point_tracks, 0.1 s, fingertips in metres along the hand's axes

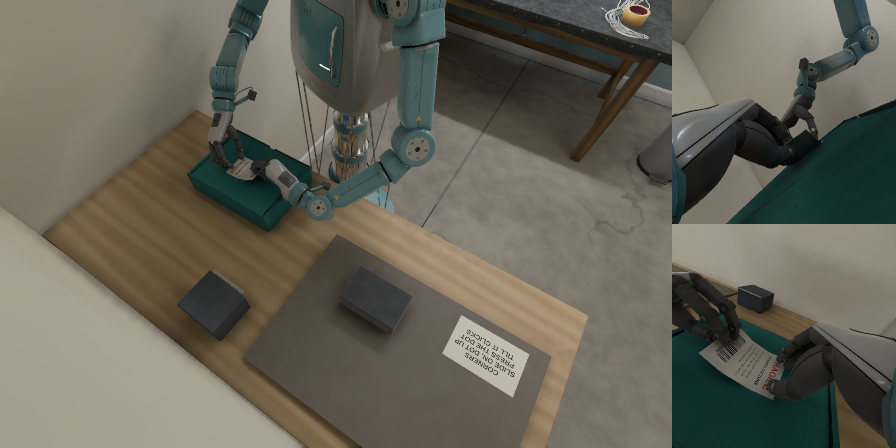R -295 -187 1095, 31 74 59, -55 65 -53, 30, tips 15 25 124, 21 69 125, 4 70 125. L -214 -148 1057, -72 -13 68, 43 69 59, 0, tips 15 -41 123, 21 -53 124, 4 -54 124. Base. Camera 922, -1 -52 -85
0: (213.2, 121.8, 1.024)
1: (239.7, 154.2, 1.108)
2: (228.0, 163.8, 1.082)
3 thumb: (0.015, 0.025, 0.124)
4 index: (0.021, 0.069, 0.125)
5 middle: (0.004, 0.070, 0.125)
10: (285.7, 172.0, 0.975)
11: (260.8, 173.0, 1.063)
12: (256.9, 167.5, 1.051)
13 thumb: (0.015, -0.041, 0.123)
14 index: (0.021, -0.053, 0.124)
15 middle: (0.004, -0.054, 0.124)
base: (0.000, 0.000, 0.000)

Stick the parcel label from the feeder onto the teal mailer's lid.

0: (213.5, 122.6, 1.026)
1: (240.0, 154.8, 1.111)
2: (228.2, 164.4, 1.084)
3 thumb: (0.015, 0.024, 0.124)
10: (285.6, 172.1, 0.975)
11: (260.7, 173.2, 1.063)
12: (256.8, 167.7, 1.051)
13 thumb: (0.015, -0.043, 0.122)
14 index: (0.021, -0.051, 0.123)
15 middle: (0.004, -0.053, 0.123)
